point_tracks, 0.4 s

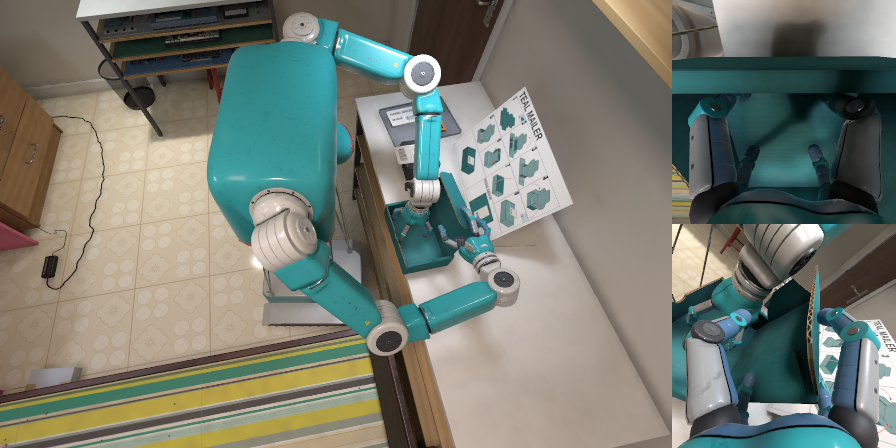R 338 2 933, -20 -67 71, 98 -19 10, 92, tips 0 -53 123, 53 0 123, 0 52 123, -62 0 123. L 243 7 1117, 1 46 89, 55 -74 38, 93, tips 0 53 123, 53 0 123, 0 -53 123, -52 0 123. Base. Camera 1014, -1 -46 -89
0: (481.0, 256.4, 0.848)
1: (439.4, 227.7, 0.928)
2: (478.0, 220.0, 0.939)
3: (0.000, -0.053, 0.123)
4: (0.053, 0.000, 0.123)
5: (0.000, 0.052, 0.123)
6: (-0.062, 0.000, 0.123)
10: (416.8, 206.7, 1.011)
11: (417.2, 212.6, 1.139)
12: (401.0, 238.3, 1.095)
13: (0.000, 0.053, 0.123)
14: (0.053, 0.000, 0.123)
15: (0.000, -0.053, 0.123)
16: (-0.052, 0.000, 0.123)
base: (0.000, 0.000, 0.000)

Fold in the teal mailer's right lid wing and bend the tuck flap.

0: (492.3, 252.1, 0.800)
1: (449.4, 220.7, 0.882)
2: (487.1, 223.1, 0.908)
3: (0.000, -0.052, 0.123)
4: (0.052, 0.000, 0.123)
6: (-0.060, 0.000, 0.122)
10: (415.6, 208.2, 1.022)
11: (416.2, 213.9, 1.150)
12: (400.1, 239.4, 1.107)
14: (0.051, 0.000, 0.124)
15: (0.000, -0.054, 0.123)
16: (-0.058, 0.000, 0.124)
